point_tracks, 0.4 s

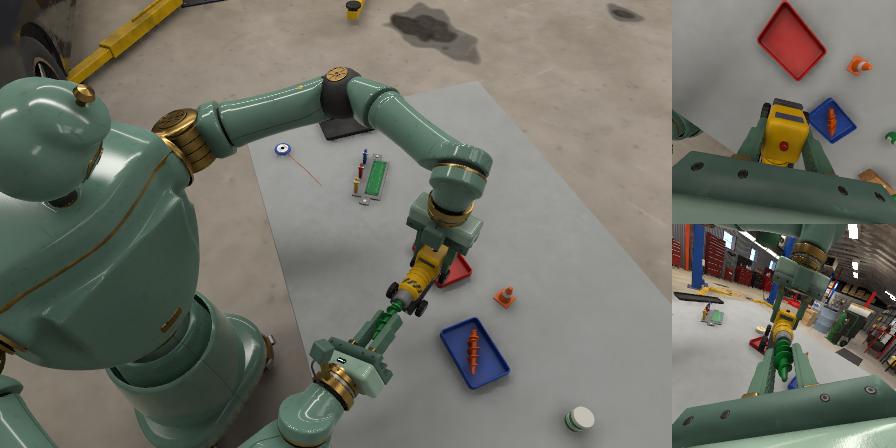R 84 160 704, 62 -60 51, 66 4 -75, 23. L 175 61 775, -2 66 75, 80 46 -38, 45. Camera 825, -3 -60 -80
0: (342.0, 377.0, 0.643)
1: (376.5, 317.2, 0.721)
2: (396.2, 322.7, 0.688)
10: (446.1, 212.2, 0.684)
11: (447.6, 265.7, 0.763)
12: (416.0, 248.1, 0.787)

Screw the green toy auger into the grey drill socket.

0: (340.8, 375.1, 0.644)
1: (381.0, 314.7, 0.707)
2: (390.3, 323.0, 0.703)
10: (445.9, 211.8, 0.684)
11: (444.2, 264.5, 0.764)
12: (417.7, 249.5, 0.784)
